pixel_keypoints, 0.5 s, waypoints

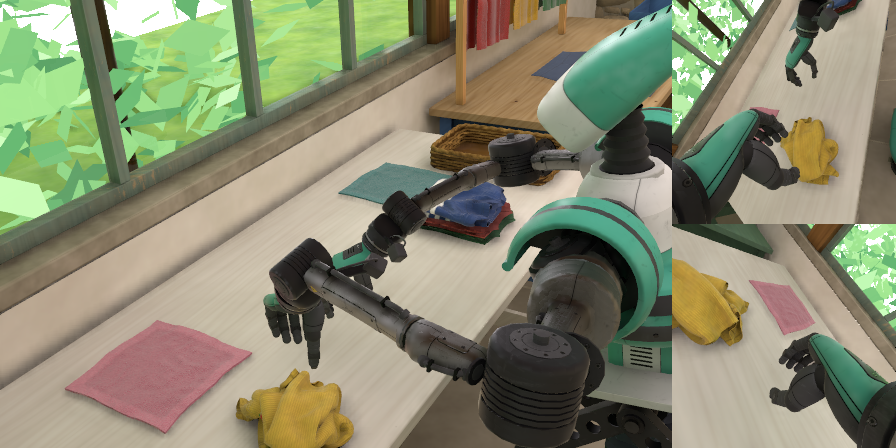R 16 161 1411, 0 89 45, -100 0 0, 40, tips 15 19 124, 21 74 125, 4 74 125, -12 75 122, -27 77 109. L -40 182 1125, 7 89 45, 24 43 -87, 50, tips 15 -14 124, 21 -80 125, 4 -80 125, -13 -80 122, -27 -82 110. Base. Camera 880, -7 -89 -45

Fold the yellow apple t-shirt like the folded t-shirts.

R488581472507667469480664477t500507500i500496500m500497500r500494500l500493500 L465578500477703498467660502t500501500i500500500m500500500r500500500l500499500 B500500500
